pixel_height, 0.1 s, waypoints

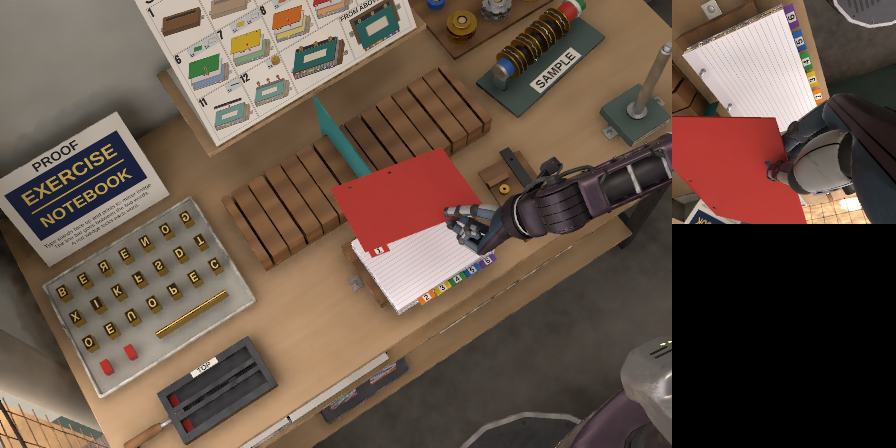R 73 1187 497, -87 22 43, 5 93 -38, 0, tips 12 36 104, 20 44 105, 6 45 105, -9 35 47, -18 35 43. Base. Camera 1413, -8 92 38, 100 9 0

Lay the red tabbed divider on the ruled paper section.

R468235156512489496501t506535477i495481490m498483489r500500500l501499501 B500500500
